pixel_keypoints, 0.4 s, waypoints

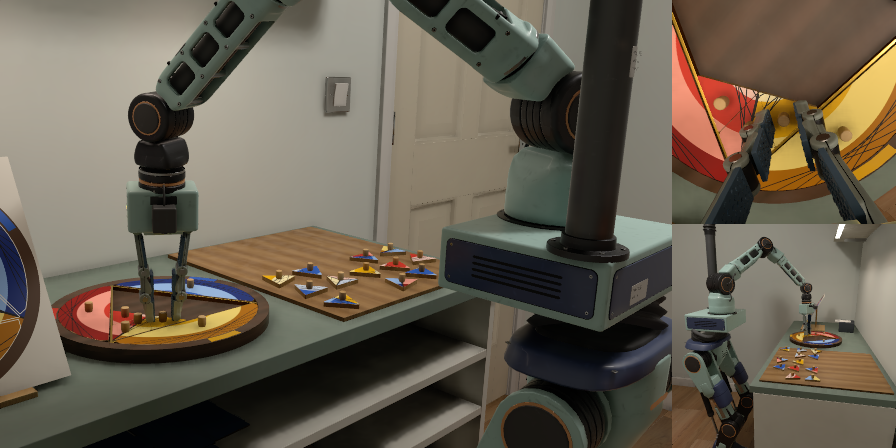R -254 119 1069, -7 95 31, 96 -3 29, 24. Base. Camera 410, 4 -97 -22

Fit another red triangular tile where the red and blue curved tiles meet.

R358467520341584515370580520 B500499500
